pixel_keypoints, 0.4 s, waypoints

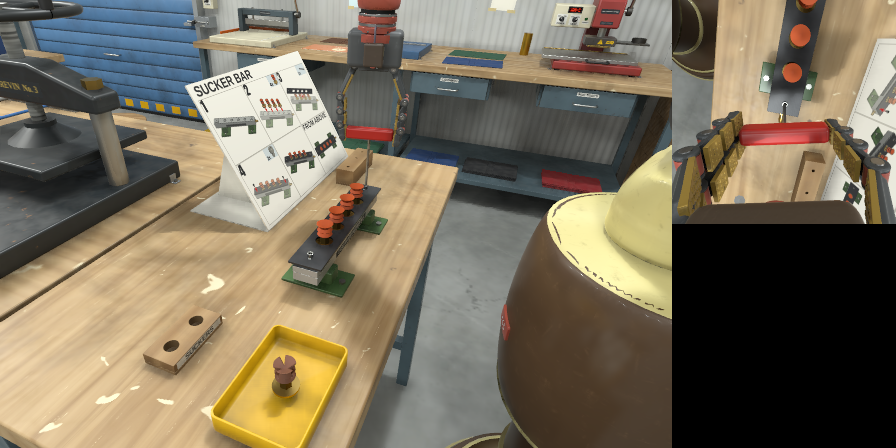R 64 -173 783, -2 85 53, -99 -10 12, 88. Camera 445, 2 -85 -53

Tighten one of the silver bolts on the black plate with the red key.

R536265501557363517508365484
